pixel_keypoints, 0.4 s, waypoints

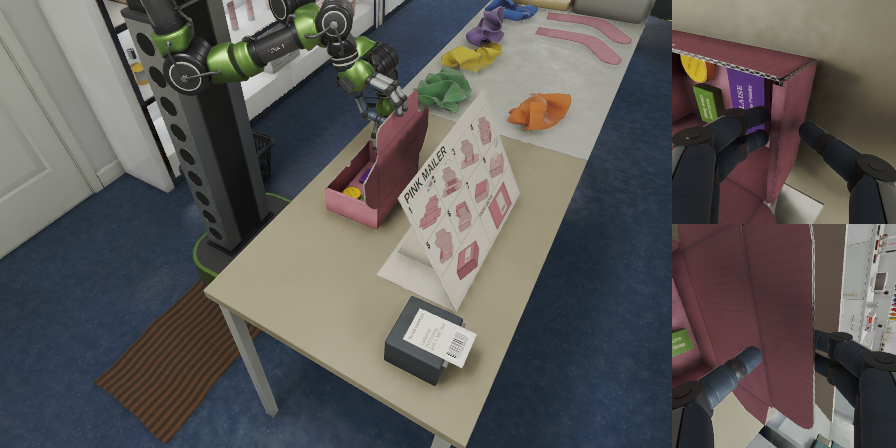R 126 -246 1011, 71 69 12, 46 -34 -82, 38, tips 0 -28 145, 12 27 147, -12 27 147. L 137 -210 1250, -3 94 35, 50 -29 82, 25, tips 0 22 146, 12 -21 147, -12 -20 147. Base. Camera 1597, -5 -68 -73

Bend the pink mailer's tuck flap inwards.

R514280507548343496558326506t500507501i500493500m500492500 L551320500550385495546387505t500492500i500509500m500510500
